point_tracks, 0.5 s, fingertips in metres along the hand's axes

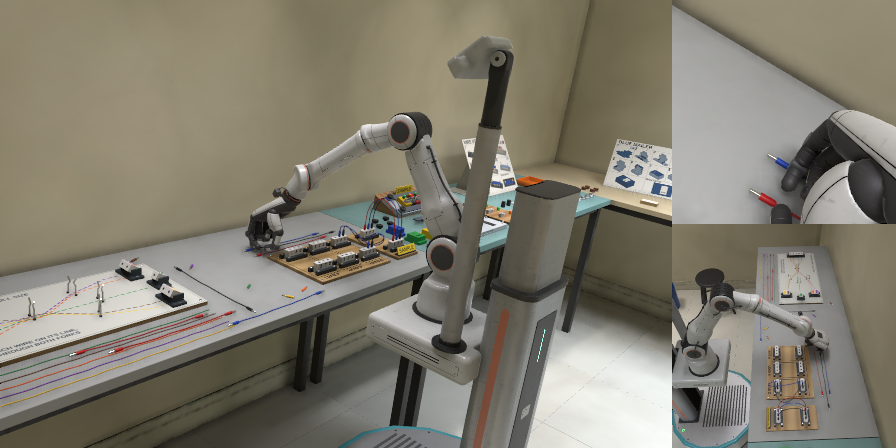R -241 90 2151, -11 99 8, -79 -14 60, 6, tips 24 47 155, 25 87 157, 9 62 105, -14 57 94, -30 55 85. Base. Camera 785, 12 -94 -31
0: (265.4, 214.0, 2.141)
1: (264.5, 250.9, 2.143)
2: (258.8, 249.6, 2.159)
3 thumb: (0.024, 0.047, 0.155)
4 index: (0.025, 0.087, 0.157)
5 middle: (0.009, 0.062, 0.105)
6 ring: (-0.014, 0.057, 0.094)
7 little: (-0.030, 0.055, 0.085)
base: (0.000, 0.000, 0.000)

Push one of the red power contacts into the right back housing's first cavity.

0: (263.3, 219.5, 2.140)
1: (262.4, 256.3, 2.142)
2: (256.7, 255.0, 2.157)
4 index: (0.025, 0.086, 0.156)
5 middle: (0.009, 0.062, 0.106)
